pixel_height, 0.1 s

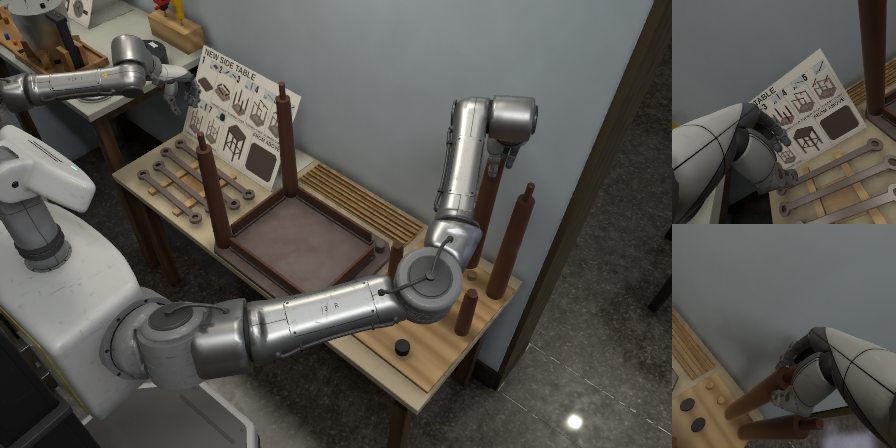R 335 821 915, 0 100 0, 40 0 92, 28, tips 15 28 134, 26 72 135, 6 73 135, -11 67 132. L -414 946 1295, 0 100 0, -63 0 -78, 36, tips 14 -24 134, 25 -77 135, 6 -76 135, -11 -77 132. Base. Camera 1218, 0 74 67, 100 0 0

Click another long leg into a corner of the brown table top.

R468150416497485501485t503534487i496479493m500487496 L184106272500500500499t500500500i500500500m500500500r500501500
